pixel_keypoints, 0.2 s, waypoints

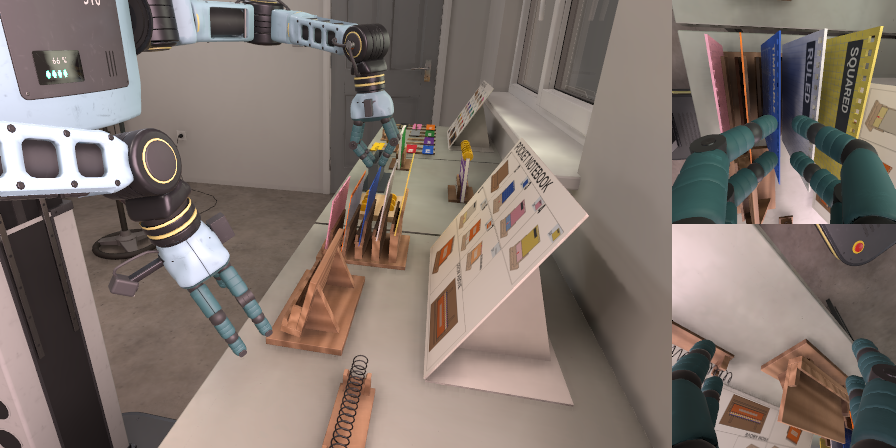R -139 111 558, 29 77 56, -58 -33 75, 112, tips 19 -66 131, 19 66 131, -19 66 131, -19 -66 131. L 84 -136 887, 12 92 36, 97 -3 -25, 11, tips 19 14 131, 19 -13 131, -19 -13 131, -19 14 131. Base. Camera 434, 1 -92 -39

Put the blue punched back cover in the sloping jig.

R348522500i500500500m500500500r500500500 L534331513546418512532419512t500500500i500500500m500500500r500500500
